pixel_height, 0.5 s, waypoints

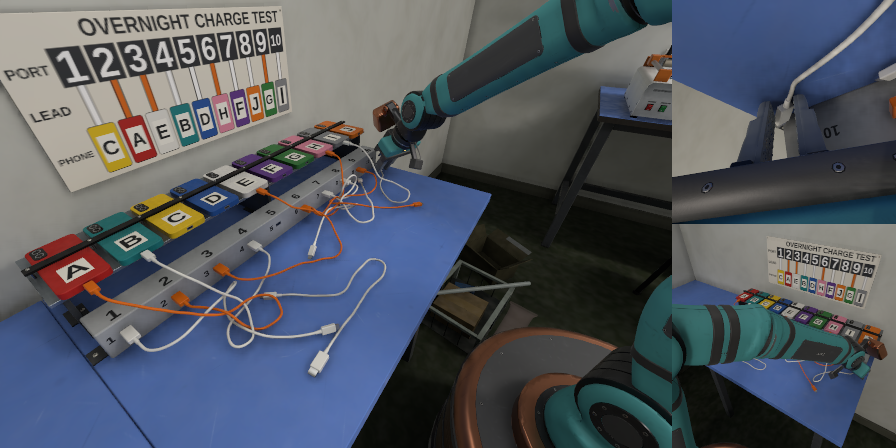R 129 386 804, -30 83 46, -83 0 -55, 20. Camera 403, -1 59 80, 100 2 0

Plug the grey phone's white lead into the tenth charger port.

R380165017504505496480
